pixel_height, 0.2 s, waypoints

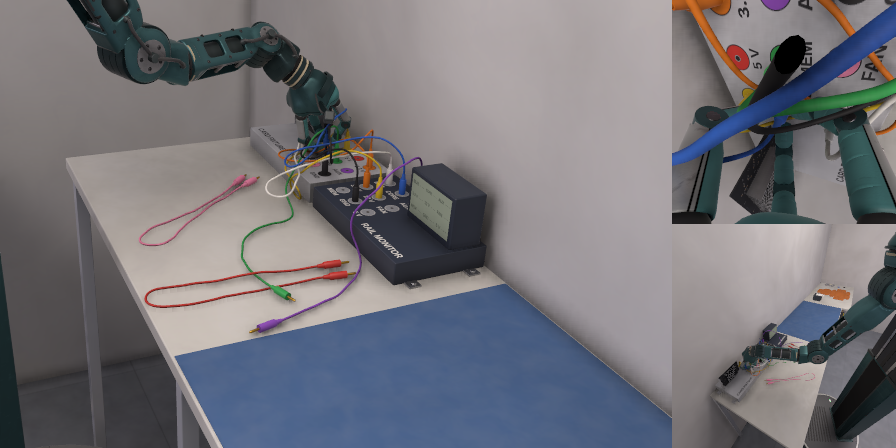R 16 613 1573, 25 91 32, -96 20 18, 16, tips 0 -18 152, 13 8 151, -14 8 152. Base. Camera 677, 3 45 89, 100 -6 0

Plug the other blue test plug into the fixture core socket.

R323135075500500500511t500497501i507504502m495503500 B500500500
